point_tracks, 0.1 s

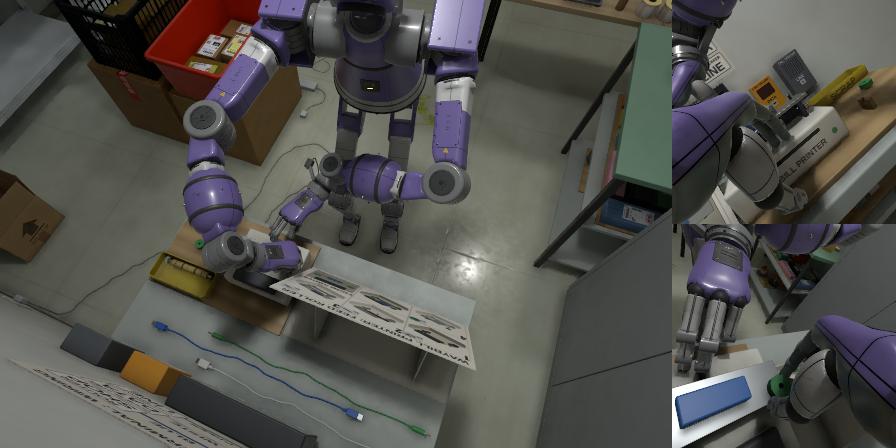R -121 100 1055, 4 45 89, 95 -29 10, 13, tips 15 27 124, 15 66 125, 7 44 74, -10 40 66. L -136 27 1155, -31 74 60, 61 -33 72, 60, tips 15 -10 124, 24 -85 125, 7 -84 125, -10 -40 66. Base. Camera 1086, -6 -45 -89
0: (277.9, 244.2, 0.947)
1: (279.3, 265.9, 1.053)
2: (292.1, 261.9, 1.056)
3: (0.015, 0.027, 0.124)
4: (0.015, 0.066, 0.125)
5: (0.007, 0.044, 0.074)
6: (-0.010, 0.040, 0.066)
10: (295.9, 198.7, 1.083)
11: (294.7, 228.0, 1.184)
12: (274.0, 238.4, 1.127)
13: (0.015, -0.010, 0.124)
14: (0.024, -0.085, 0.125)
15: (0.007, -0.084, 0.125)
16: (-0.010, -0.040, 0.066)
base: (0.000, 0.000, 0.000)

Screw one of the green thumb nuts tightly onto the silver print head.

0: (277.1, 243.9, 0.947)
1: (281.6, 262.9, 1.055)
2: (289.5, 263.9, 1.053)
3: (0.016, 0.038, 0.121)
4: (0.017, 0.053, 0.122)
5: (0.007, 0.044, 0.071)
6: (-0.010, 0.040, 0.063)
10: (295.6, 199.0, 1.084)
11: (294.5, 228.2, 1.185)
12: (274.0, 238.5, 1.128)
15: (0.007, -0.083, 0.125)
